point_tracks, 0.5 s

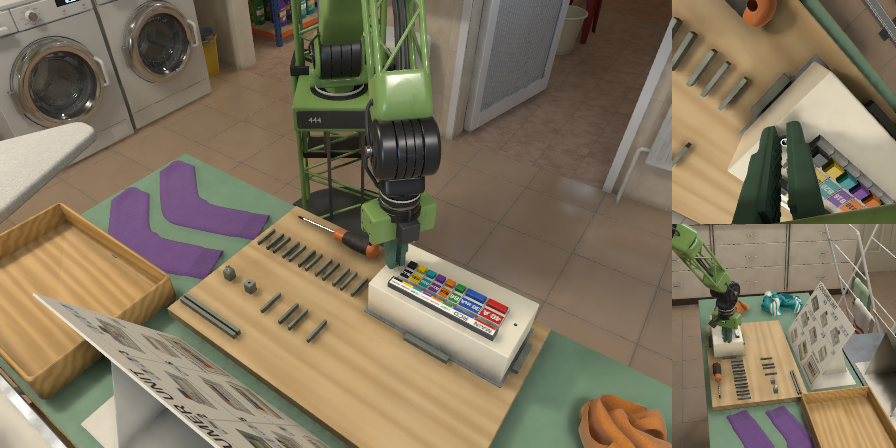R 102 73 869, 2 75 66, 93 -25 25, 8. Base. Camera 720, -3 -75 -66
0: (397.6, 211.9, 0.790)
1: (386.3, 266.6, 0.866)
2: (400.6, 262.3, 0.873)
base: (0.000, 0.000, 0.000)

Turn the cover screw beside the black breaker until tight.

0: (399.6, 211.7, 0.791)
1: (390.4, 262.8, 0.873)
2: (401.3, 265.9, 0.866)
